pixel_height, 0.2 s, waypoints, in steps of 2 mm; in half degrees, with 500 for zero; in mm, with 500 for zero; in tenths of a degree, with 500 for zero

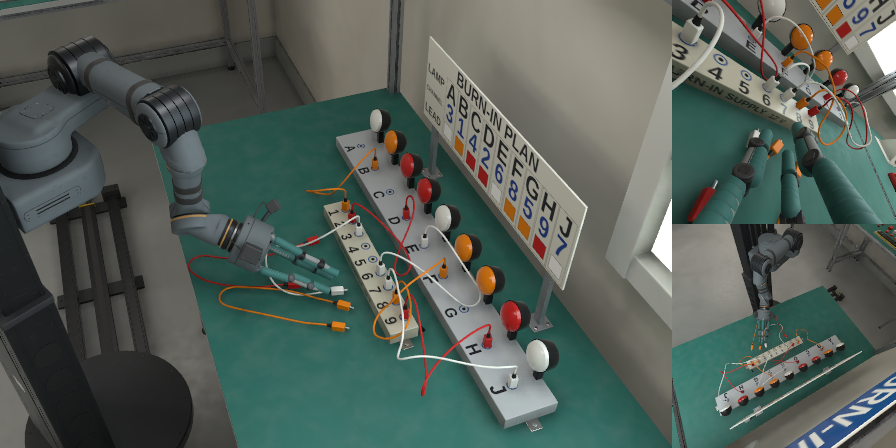R -35 1084 1006, 89 41 -18, 41 -91 -4, 30. Base. Camera 1945, -1 68 73, 100 2 0

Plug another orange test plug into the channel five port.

R328290419505505500500 B500500500
